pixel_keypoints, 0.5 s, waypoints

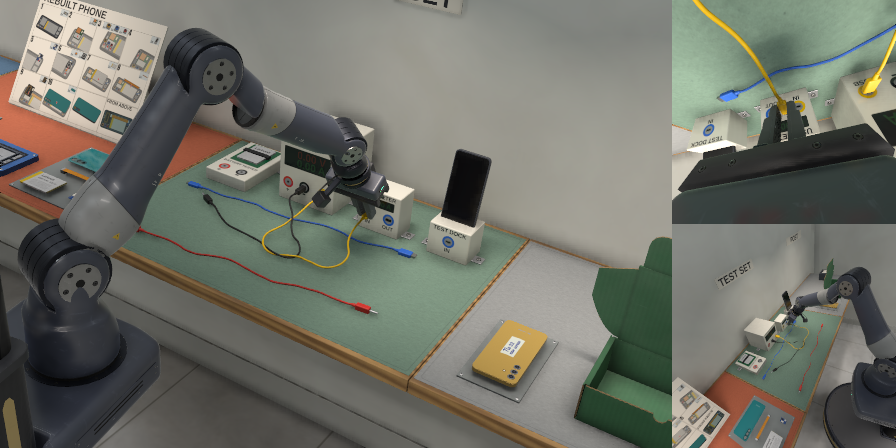R 61 -27 1702, 21 54 82, -84 -32 43, 12. Base. Camera 910, 7 -86 -51

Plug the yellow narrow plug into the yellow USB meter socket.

R512432519529484519520480516 B500500500
